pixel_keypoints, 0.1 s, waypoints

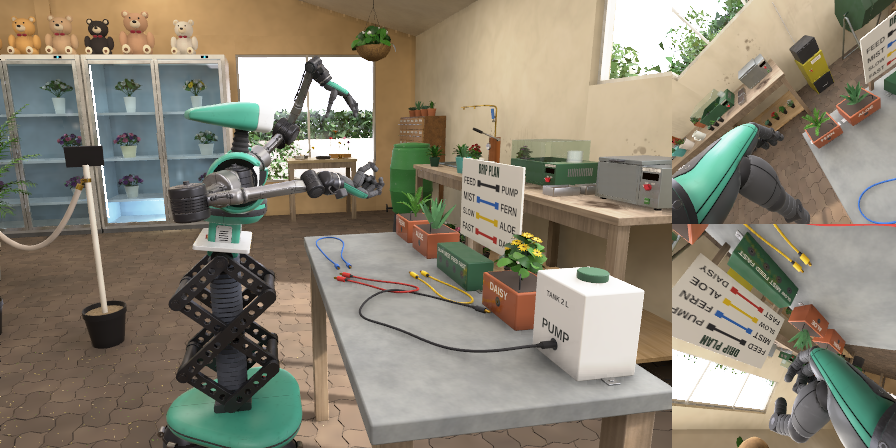R 132 -154 1388, 75 -62 21, 42 70 57, 13, tips 17 27 107, 17 66 108, 6 43 74, -10 41 66, -21 39 59. L 21 -442 1894, 2 98 21, -99 5 -14, 96, tips 15 12 123, 21 -106 124, 4 -106 125, -13 -107 122, -28 -104 102. Base. Camera 1324, -2 -98 -21

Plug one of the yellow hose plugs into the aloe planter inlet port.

R513450502544408475549421485t500500500i500500500m500500500r500500500l501500499 L504290500 B500500500
